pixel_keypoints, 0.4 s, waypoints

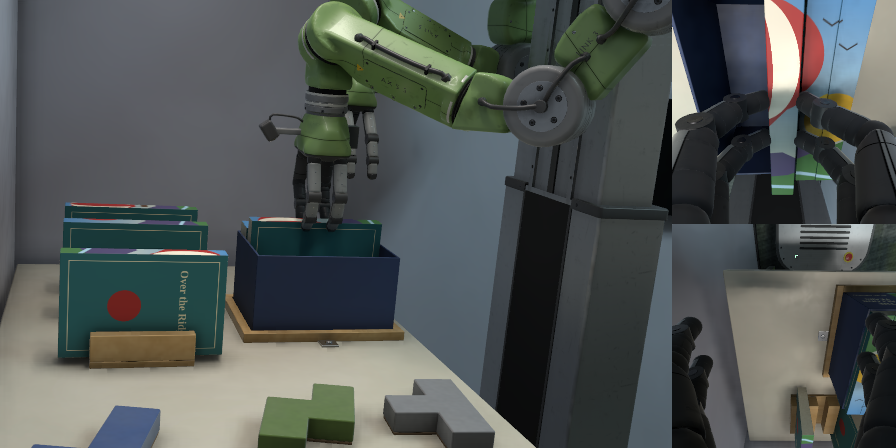R 16 -98 1377, -9 98 19, 32 21 -93, 126, tips 18 -74 147, 18 74 147, -18 74 147, -18 -74 147. L -28 -8 1193, -9 97 24, -26 -25 93, 17, tips 18 16 146, 18 -18 146, -18 -17 146, -18 16 146. Camera 372, 9 -98 -19

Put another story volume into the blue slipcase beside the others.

R515299500 L487368500478490495482496506t500480490i500529485m500531484r500472485
